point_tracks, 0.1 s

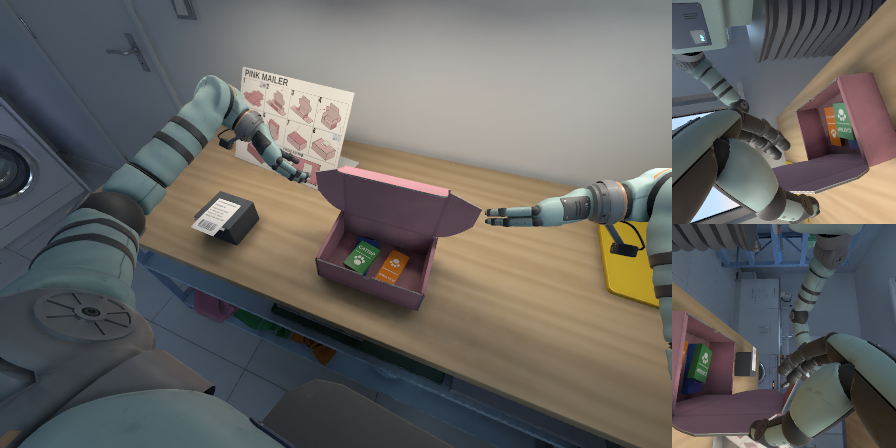R 297 -12 486, -46 2 89, -88 8 -46, 51, tips 12 7 104, 17 71 105, 3 71 105. L -82 -122 604, 69 24 69, -37 -70 61, 52, tips 12 -7 105, 17 -72 105, 3 -71 105. Base. Head 27 46. Camera 1410, -4 -64 -77
0: (589.0, 212.5, 0.380)
1: (513.9, 214.8, 0.503)
2: (489.8, 217.6, 0.470)
3: (0.012, 0.007, 0.104)
4: (0.017, 0.071, 0.105)
5: (0.003, 0.071, 0.105)
10: (248.9, 144.0, 0.521)
11: (293.5, 158.8, 0.625)
12: (302.8, 177.6, 0.582)
13: (0.012, -0.007, 0.105)
14: (0.017, -0.072, 0.105)
15: (0.003, -0.071, 0.105)
base: (0.000, 0.000, 0.000)
head: (0.469, 0.796)

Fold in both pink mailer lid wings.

0: (585.8, 213.3, 0.378)
1: (515.3, 212.7, 0.502)
2: (489.0, 220.3, 0.474)
3: (0.013, 0.007, 0.104)
10: (249.0, 144.0, 0.521)
11: (293.5, 158.8, 0.626)
12: (302.9, 177.6, 0.582)
13: (0.013, -0.007, 0.105)
